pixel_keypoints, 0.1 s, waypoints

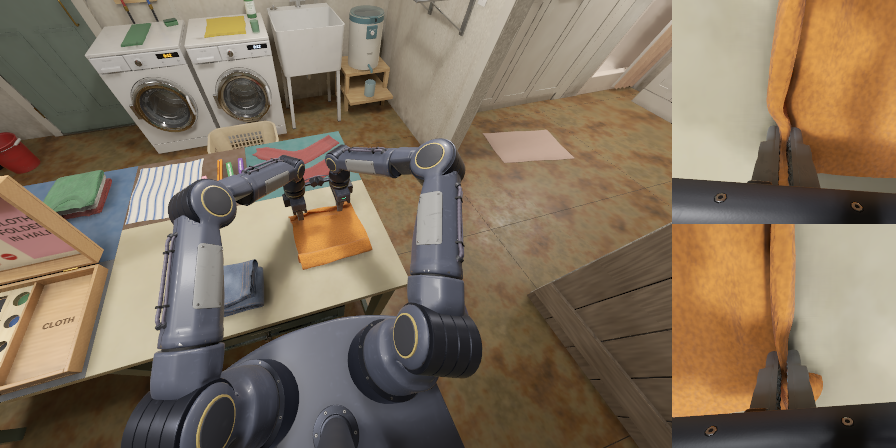R 12 -65 917, 1 60 80, -28 -77 58, 6. L -132 -31 893, 2 60 80, 27 77 -58, 7. Base. Head -16 56. Camera 1556, 0 -56 -83

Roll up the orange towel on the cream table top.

R502422439503463449502458442 L457436437462477447462472440 B500500500
